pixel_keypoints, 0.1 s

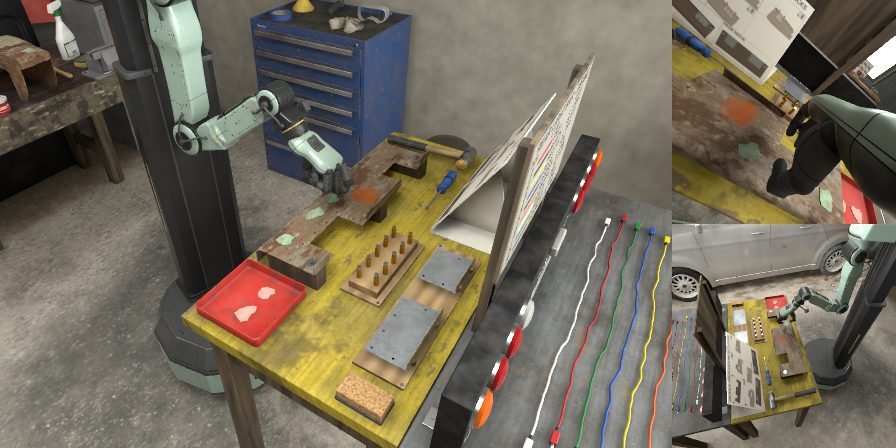R -25 -84 1236, 1 78 63, 84 34 -43, 28, tips 22 23 128, 22 89 130, 8 52 90, -14 48 79. Base. Camera 1628, -1 -78 -63

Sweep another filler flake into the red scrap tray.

R488389503484446501496454504t500500500i500500500m500500500r500500499 B500500500
